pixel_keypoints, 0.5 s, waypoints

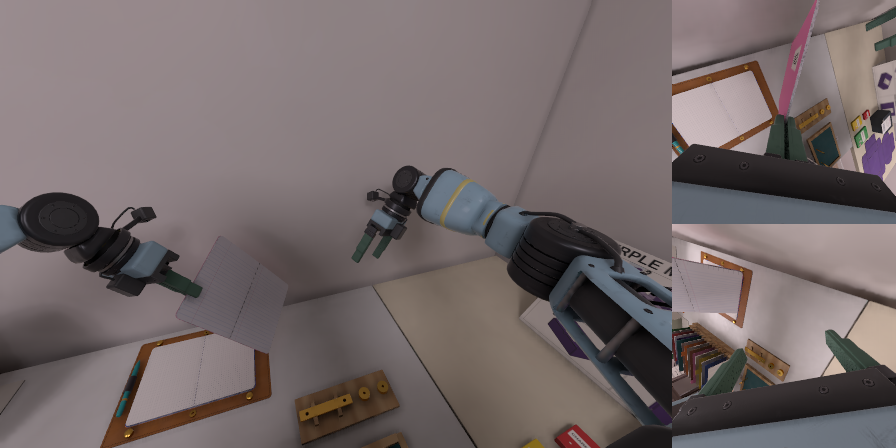R 83 80 644, -47 84 27, 54 3 84, 110. L -266 123 457, 48 59 65, 86 -18 -47, 2. Base. Camera 597, 0 -87 -49

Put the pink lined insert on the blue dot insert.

R555486500 L272550493342603489336608474
